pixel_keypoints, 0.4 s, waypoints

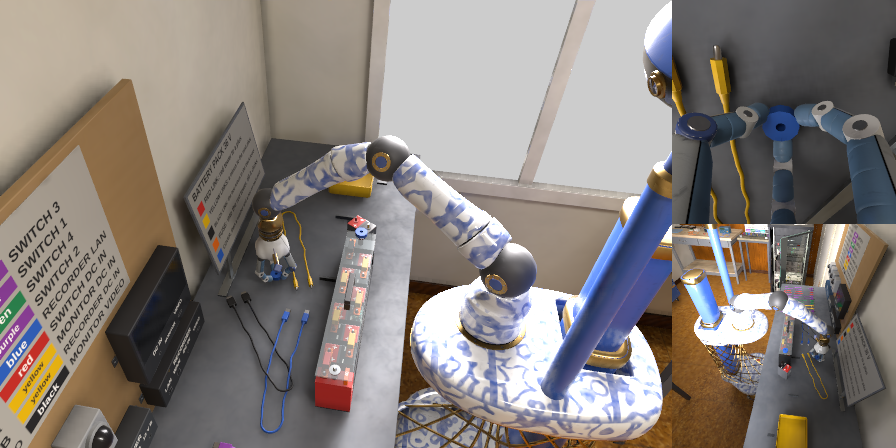R -167 136 1417, -1 74 68, -96 -19 19, 25, tips 0 -23 146, 17 9 146, -17 9 146. Base. Camera 1075, 2 -74 -67

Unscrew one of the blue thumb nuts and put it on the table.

R435527500447576500430570501t500497500i502501500m499501500 B500500500
